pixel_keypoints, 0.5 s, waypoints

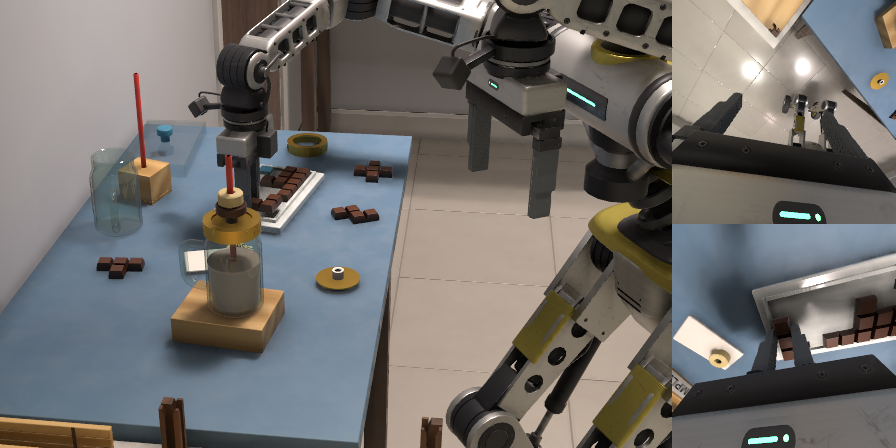R -133 -39 1667, 0 89 45, 31 -43 85, 21. L 174 -44 1112, 0 89 45, -38 -42 82, 110. Base. Camera 762, 0 -89 -45

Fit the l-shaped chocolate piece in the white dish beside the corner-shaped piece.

R409357502407474503416459501 L678266500 B500500500
